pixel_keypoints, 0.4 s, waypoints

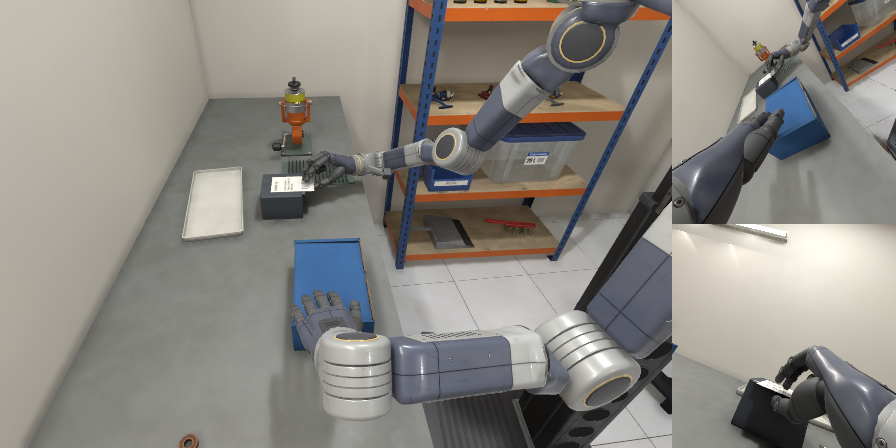R -68 -115 1023, -75 65 -11, -49 -66 -57, 16, tips 15 32 125, 24 63 126, 6 62 126, -10 40 66, -22 39 59. L 1 205 585, -4 70 71, 22 70 -68, 30, tips 55 -104 74, 26 -143 97, 4 -153 102, -17 -145 97, -40 -123 85. Base. Camera 616, 1 -79 -61

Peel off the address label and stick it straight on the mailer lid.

R507394500477440496473431504t500507500i500491500m500491500r500500500l500500499 L503634500503715503496675497t501500500i500500500m500500500r500500500l500500501 B500500500
